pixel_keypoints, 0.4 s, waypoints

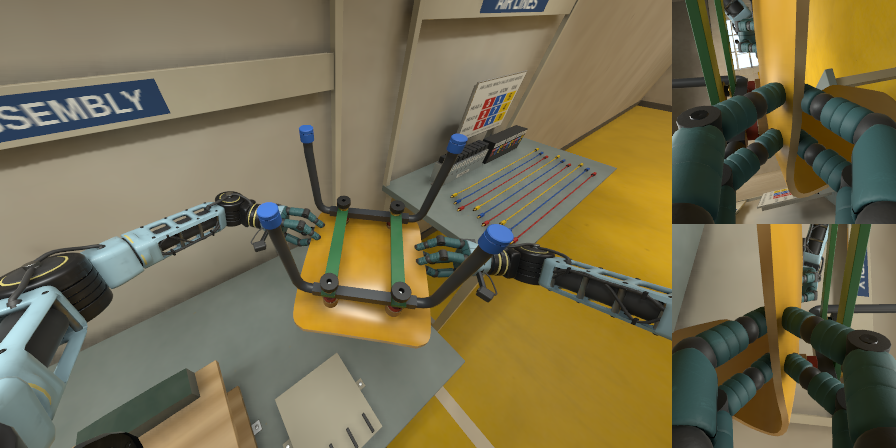R 191 72 504, -99 -6 15, -7 -65 -75, 0, tips 19 -11 131, 19 5 130, -19 6 130, -19 -10 130. L -47 19 550, 97 26 -2, -14 59 80, 1, tips 18 11 130, 19 -6 130, -19 -7 130, -19 10 130. Base. Camera 1502, 0 -72 -70

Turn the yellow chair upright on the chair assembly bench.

R639555499580549503582544498t500528483i500468477m500464472r500537472 L430491476478510482477507490t500473482i500529481m500534477r500459463 B500500500
